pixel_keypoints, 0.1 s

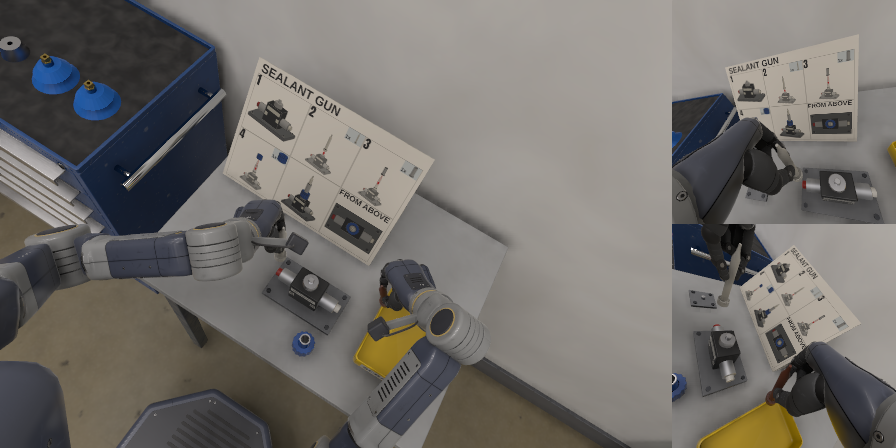R 94 131 846, -20 39 90, -17 -92 36, 2, tips 15 36 124, 16 59 125, 7 45 63, -10 43 56, -22 42 51. L -102 30 823, 17 46 87, -7 89 -45, 3, tips 15 -34 123, 16 -58 124, 7 -45 63, -10 -42 56, -22 -41 51. Base. Camera 959, 15 -44 -88

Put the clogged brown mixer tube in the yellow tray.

R582589511565620513562608510t501511496i502490497m500499501r500500500l500500500 L447495497464548497466535494t501490497i501509497m500500500r500500500l500500501 B500500500
